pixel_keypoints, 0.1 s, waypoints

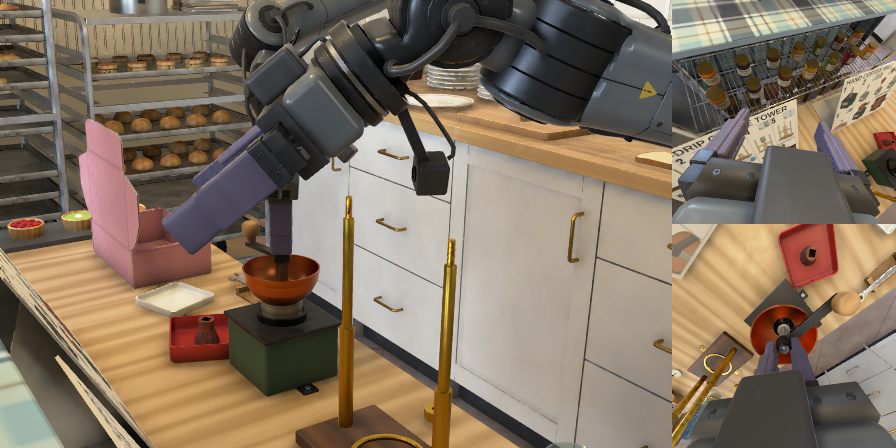R -75 24 1122, -1 95 31, -3 -31 95, 22. L -90 -14 564, -77 60 21, 2 -30 95, 94. Base. Camera 564, 1 -95 -31

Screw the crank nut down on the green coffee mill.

R445397500453530505438519495 L503303500382436500354506500 B500500500
